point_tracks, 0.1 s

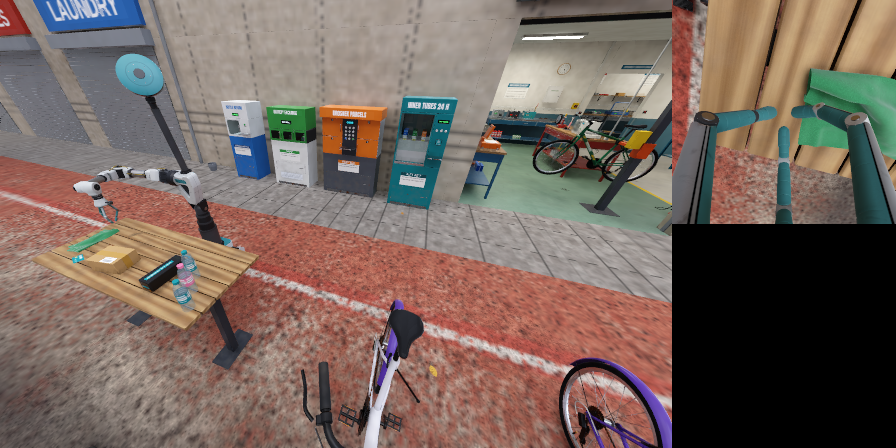R -1790 -24 1797, -1 84 55, -55 45 -70, 21, tips 0 -17 199, 15 9 199, -15 8 199. Base. Camera 1046, 1 -84 -54
0: (103.7, 206.9, 1.732)
1: (115.2, 218.9, 1.812)
2: (108.7, 221.2, 1.783)
3: (0.000, -0.017, 0.199)
4: (0.015, 0.009, 0.199)
5: (-0.015, 0.008, 0.199)
base: (0.000, 0.000, 0.000)

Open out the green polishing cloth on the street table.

0: (103.4, 213.6, 1.723)
1: (114.1, 225.6, 1.800)
2: (109.0, 227.6, 1.775)
3: (0.000, -0.015, 0.199)
4: (0.014, 0.008, 0.199)
5: (-0.013, 0.007, 0.199)
